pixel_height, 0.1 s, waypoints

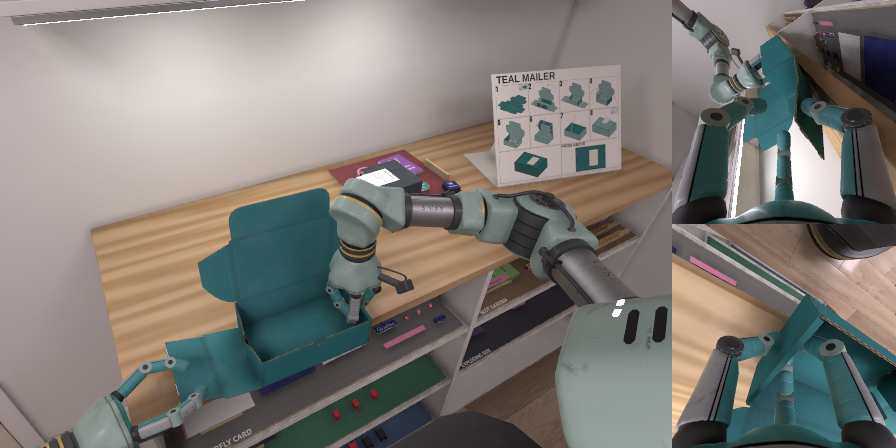R 46 620 530, 0 100 1, -87 0 -50, 2, tips 0 -10 143, 5 6 142, -6 6 142. L -201 590 353, 74 10 67, -7 99 -7, 45, tips 0 31 147, 26 -15 147, -26 -15 147. Base. Camera 650, 2 62 79, 100 -3 0

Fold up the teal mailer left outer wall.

R351313023499500499516t500521487i478484480m522484480 L213333124504524494501t500500500i500500500m500500500 B500500500
